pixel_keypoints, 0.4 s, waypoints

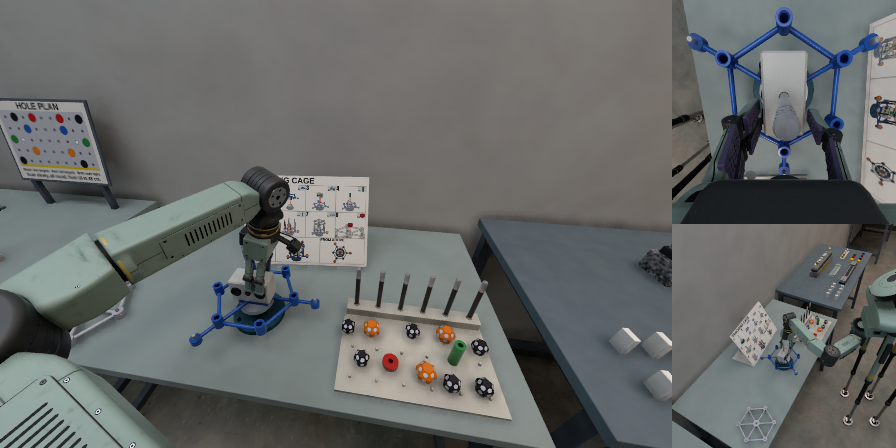R -185 129 611, -21 79 57, 17 -55 82, 60. Base. Camera 581, 0 -83 -55

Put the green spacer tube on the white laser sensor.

R426518497418595490432557501 B500500500
